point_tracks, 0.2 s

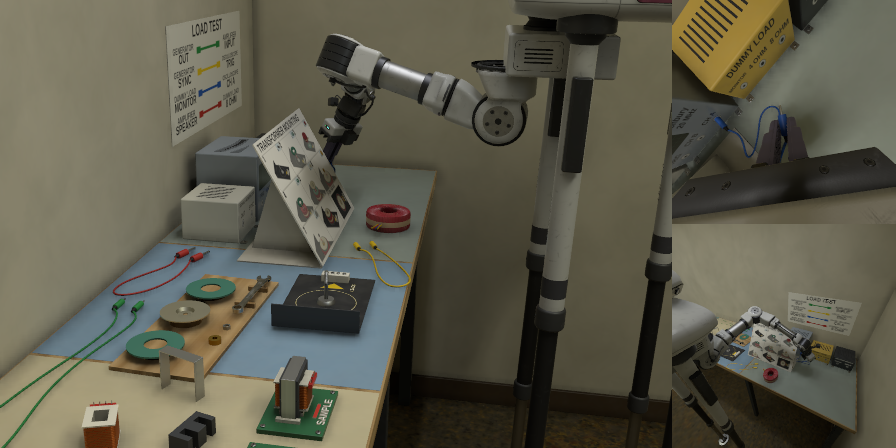R -24 -180 2160, -39 76 51, 70 -11 70, 10. Base. Camera 640, 1 -95 -33
0: (343.4, 121.5, 2.098)
1: (322.3, 158.0, 2.149)
2: (330.1, 157.4, 2.171)
base: (0.000, 0.000, 0.000)

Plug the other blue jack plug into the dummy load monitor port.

0: (339.5, 124.3, 2.110)
1: (318.4, 161.1, 2.156)
2: (322.7, 160.5, 2.172)
